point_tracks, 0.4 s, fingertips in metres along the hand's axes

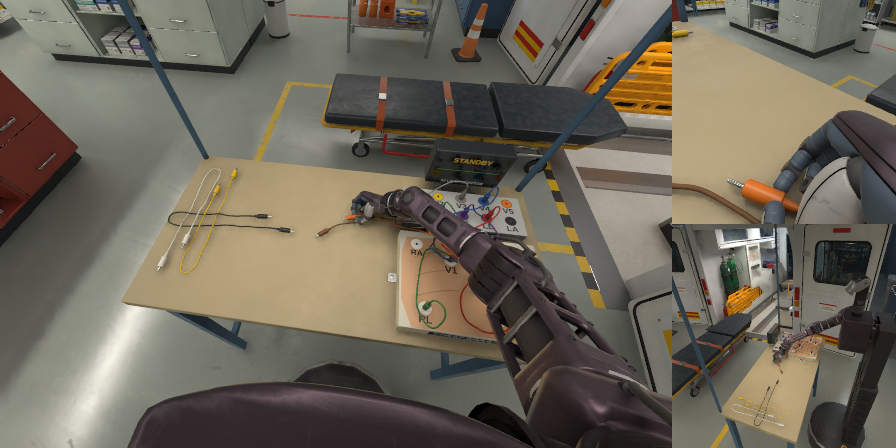R 50 -24 772, -55 59 60, -29 -80 52, 4, tips 15 23 92, 16 42 93, 5 37 59, -9 34 53, -18 33 48. Base. Head 8 57. Camera 1490, 0 -54 -84
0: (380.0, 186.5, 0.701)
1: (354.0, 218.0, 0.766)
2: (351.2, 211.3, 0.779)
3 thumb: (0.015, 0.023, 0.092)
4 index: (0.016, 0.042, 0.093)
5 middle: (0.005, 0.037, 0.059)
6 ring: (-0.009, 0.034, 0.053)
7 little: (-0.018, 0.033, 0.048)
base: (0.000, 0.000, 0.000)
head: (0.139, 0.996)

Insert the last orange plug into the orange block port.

0: (380.8, 182.0, 0.687)
1: (354.0, 213.9, 0.754)
2: (351.7, 208.3, 0.764)
3 thumb: (0.015, 0.029, 0.088)
4 index: (0.019, 0.031, 0.084)
5 middle: (0.005, 0.037, 0.055)
6 ring: (-0.009, 0.034, 0.050)
7 little: (-0.018, 0.033, 0.045)
head: (0.138, 0.996)
